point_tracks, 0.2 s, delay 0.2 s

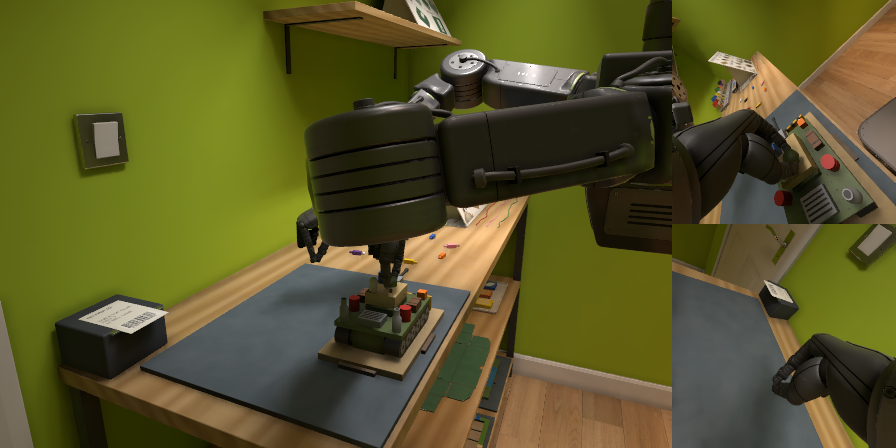R -44 63 900, -6 97 25, -98 -1 -21, 0, tips 12 31 104, 16 40 104, 5 37 58, -8 34 51, -18 34 46. L 88 87 759, 2 96 27, -45 25 -85, 7, tips 13 -25 104, 14 -52 105, 5 -37 53, -8 -34 48, -18 -35 43. Base. Camera 411, -2 -96 -27
0: (315.5, 194.5, 0.870)
1: (317.3, 256.1, 0.902)
2: (306.9, 256.1, 0.898)
3: (0.012, 0.031, 0.104)
4: (0.016, 0.040, 0.104)
5: (0.005, 0.037, 0.058)
6: (-0.008, 0.034, 0.051)
7: (-0.018, 0.034, 0.046)
10: (391.0, 204.3, 0.726)
11: (386.8, 279.6, 0.748)
12: (392.7, 273.9, 0.770)
13: (0.013, -0.025, 0.104)
14: (0.014, -0.052, 0.105)
15: (0.005, -0.037, 0.053)
16: (-0.008, -0.034, 0.048)
17: (-0.018, -0.035, 0.043)
base: (0.000, 0.000, 0.000)

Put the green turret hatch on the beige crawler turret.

3: (0.012, 0.035, 0.103)
4: (0.016, 0.041, 0.104)
10: (390.5, 206.0, 0.727)
11: (387.1, 280.6, 0.751)
12: (391.6, 276.2, 0.768)
13: (0.014, -0.042, 0.099)
14: (0.016, -0.036, 0.099)
16: (-0.008, -0.034, 0.047)
